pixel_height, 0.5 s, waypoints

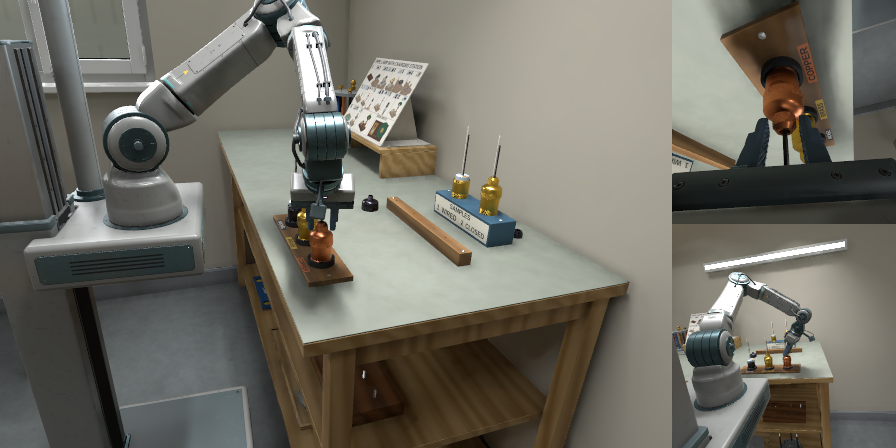R -20 333 792, -2 86 51, -100 0 -3, 31. Base. Camera 432, 1 39 92, 100 -2 0

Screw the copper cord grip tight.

R321222099500443499500 B500500500
